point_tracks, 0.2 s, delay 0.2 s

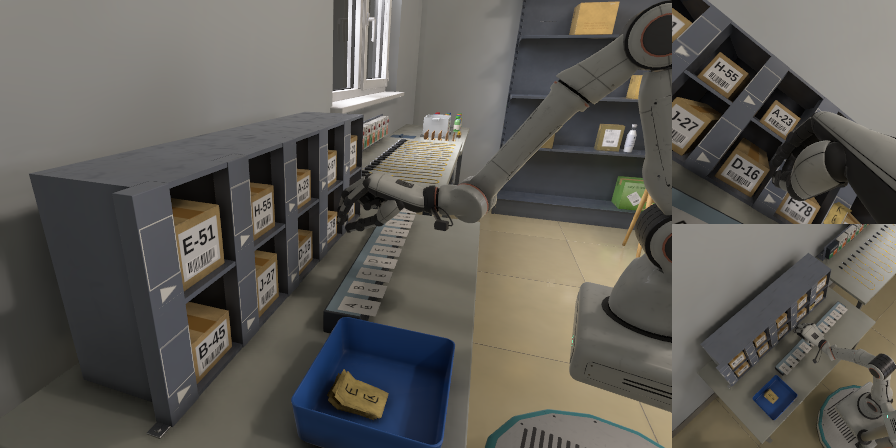R 30 -6 990, -68 55 48, -65 -76 -4, 4, tips 22 54 177, 34 79 178, 9 79 178, -14 57 94, -30 55 85. Base. Camera 485, 1 -93 -36
0: (383.6, 191.6, 0.932)
1: (350.5, 224.2, 0.990)
2: (344.1, 216.7, 0.989)
3: (0.022, 0.054, 0.177)
4: (0.034, 0.079, 0.178)
5: (0.009, 0.079, 0.178)
6: (-0.014, 0.057, 0.094)
7: (-0.030, 0.055, 0.085)
base: (0.000, 0.000, 0.000)

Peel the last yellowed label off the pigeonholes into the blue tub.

0: (388.6, 181.9, 1.024)
1: (355.2, 209.1, 1.082)
2: (349.9, 201.6, 1.080)
3: (0.022, 0.053, 0.177)
7: (-0.030, 0.056, 0.084)
